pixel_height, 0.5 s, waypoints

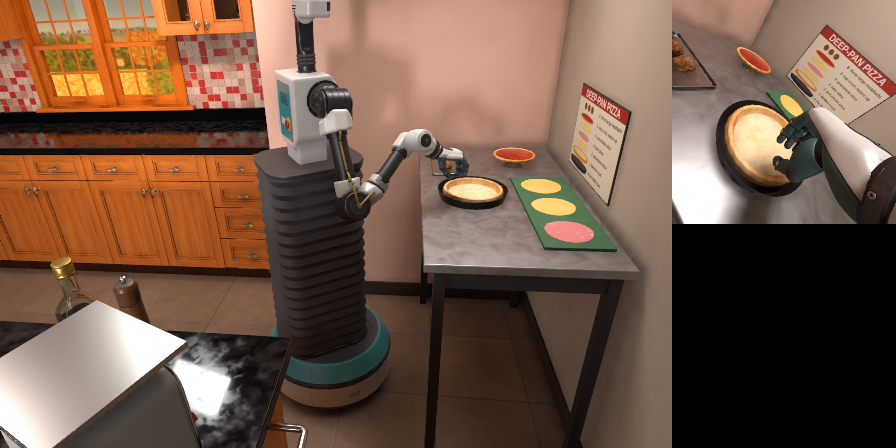R 392 639 1578, 27 96 12, 90 -29 34, 19, tips 14 30 124, 22 65 126, 4 64 125, -12 61 121, -28 66 109. Base. Camera 740, -2 46 89, 100 5 0

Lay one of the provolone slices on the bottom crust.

R457158158503500490503t501499502i499500500m500502501r499504501l501502500 B500500500
